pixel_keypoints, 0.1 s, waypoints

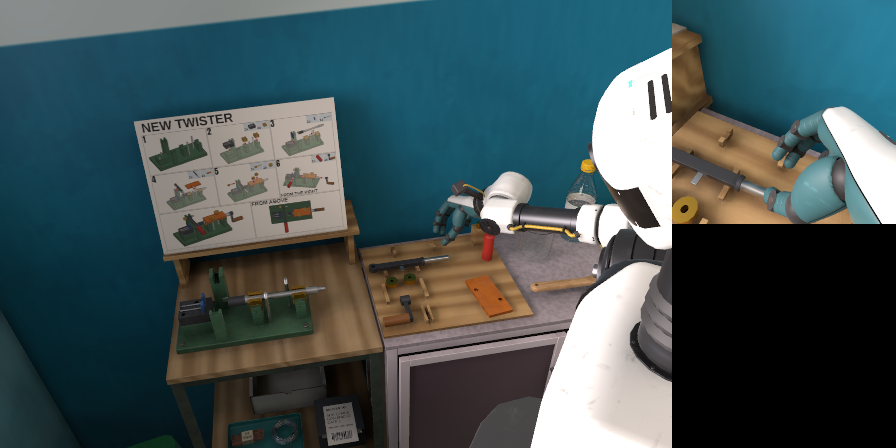R 251 24 1319, -37 78 52, -16 -60 78, 27, tips 15 26 125, 24 68 125, 6 68 126, -10 40 66, -21 39 59. Base. Camera 911, -7 -81 -59

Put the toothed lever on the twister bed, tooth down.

R637465516615532516610518512t500500500i500500500m500500500r500500500l500500500 B501500500
